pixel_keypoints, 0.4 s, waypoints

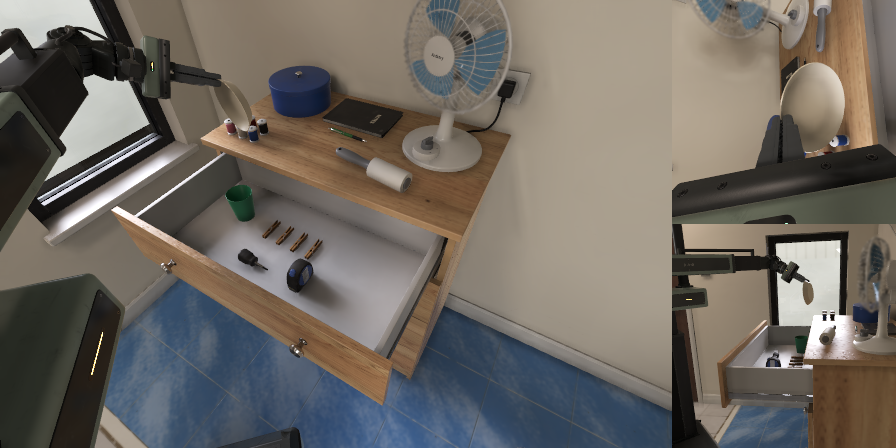R -277 -328 769, 81 -6 59, -9 97 22, 2. Camera 724, -4 -69 -72

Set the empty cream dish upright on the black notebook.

R349278516404299522402308524
